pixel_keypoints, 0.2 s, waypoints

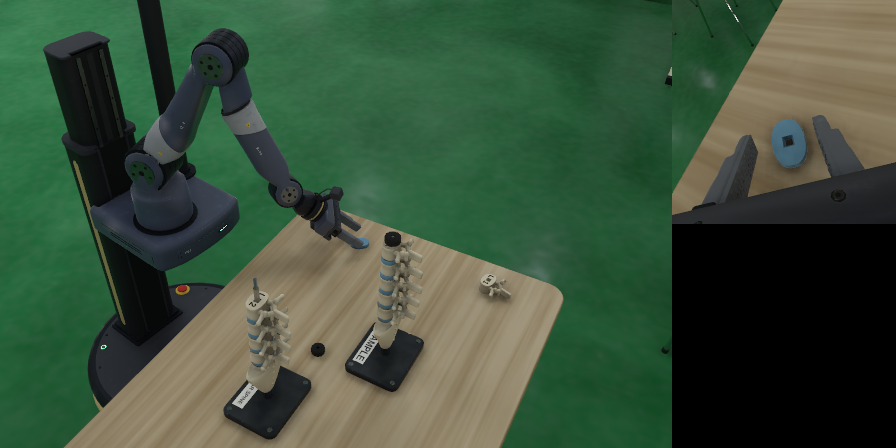R 51 26 1635, 75 47 46, 6 64 -77, 54. Base. Camera 1089, 0 -77 -63

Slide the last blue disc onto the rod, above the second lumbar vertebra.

R487486506521506506525535506
